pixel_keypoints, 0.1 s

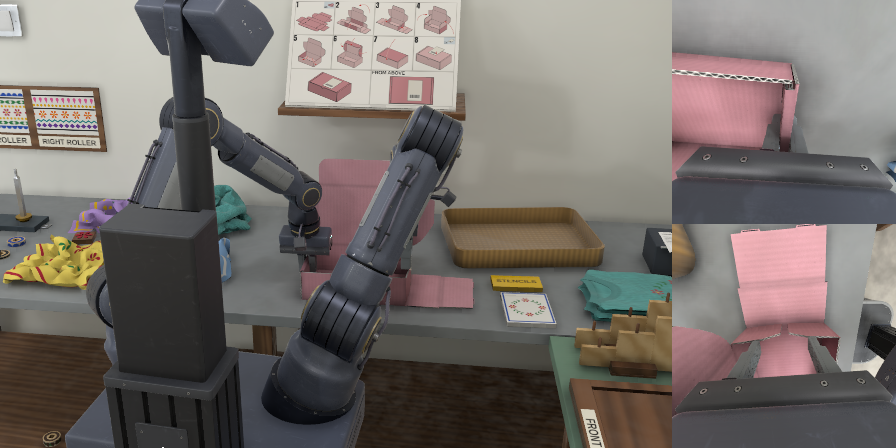R 156 71 1659, 1 92 39, -14 39 -91, 65. L -62 117 1711, 5 84 54, -99 -5 16, 9. Base. Camera 801, -1 -92 -39

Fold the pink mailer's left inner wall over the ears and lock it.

R577462494578527492571549497 L467513502466578501474579502 B500500500
